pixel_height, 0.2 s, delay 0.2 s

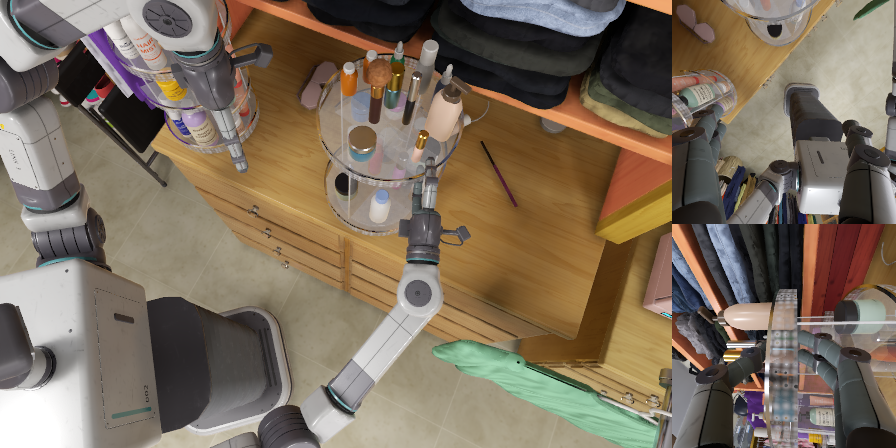R 157 737 352, 11 -10 99, 1 99 10, 26, tips 0 -21 145, 12 22 147, -12 21 146. L -171 564 355, 0 100 0, 25 0 -97, 126, tips 0 75 145, 12 -74 147, -12 -74 147. Camera 1086, -2 95 32, 100 2 0

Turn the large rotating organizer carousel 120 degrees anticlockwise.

R427169351500500500504t500498500i500503500m500503500 L231119523500500500500
